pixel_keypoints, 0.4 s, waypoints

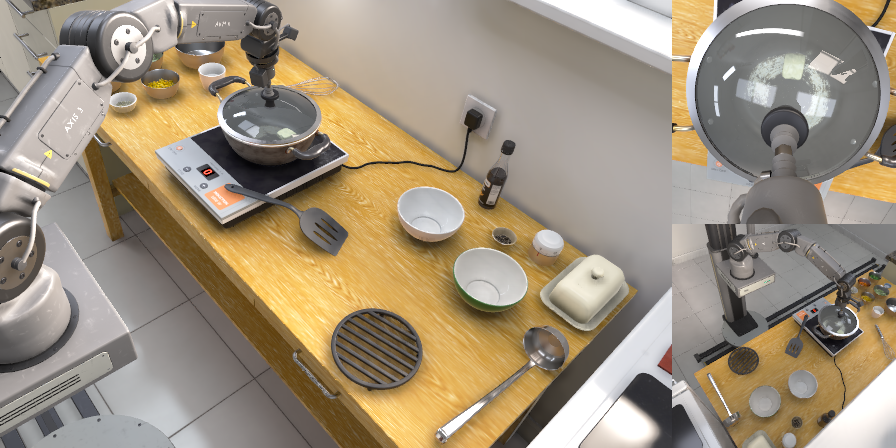R -149 -293 1239, 3 55 84, 92 32 -24, 40. Base. Camera 896, 8 -70 -71

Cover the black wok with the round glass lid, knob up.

R425239499421298499445308499
